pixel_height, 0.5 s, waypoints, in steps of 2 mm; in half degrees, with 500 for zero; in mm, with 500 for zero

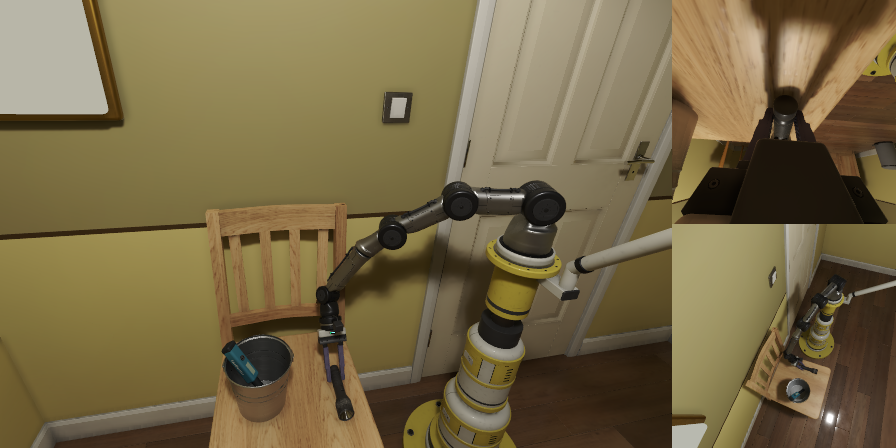R 27 848 718, 13 81 -57, 98 0 21, 29. Camera 1320, 1 44 90, 100 -3 0

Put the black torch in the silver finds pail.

R335367252500500500471
